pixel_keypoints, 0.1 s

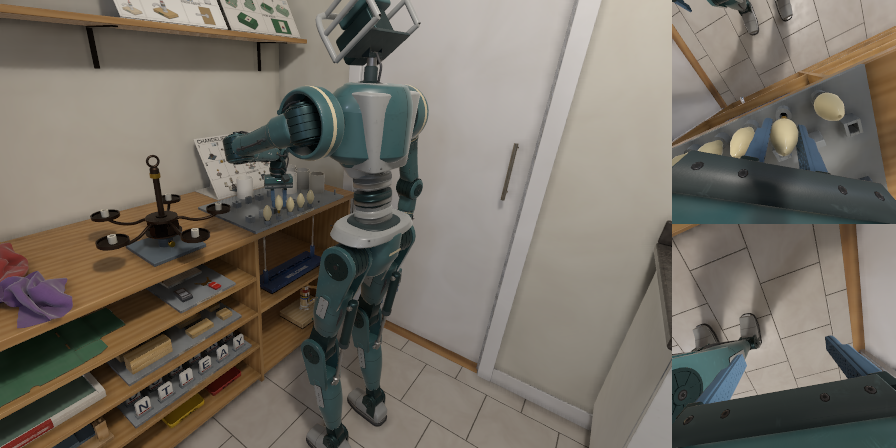R 235 315 1635, -5 91 41, 67 -28 69, 110. L -235 -83 1497, -4 91 41, -96 7 -26, 33. Base. Camera 1421, 5 -91 -41

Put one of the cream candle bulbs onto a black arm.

R554569500 L440411485435456484445454487
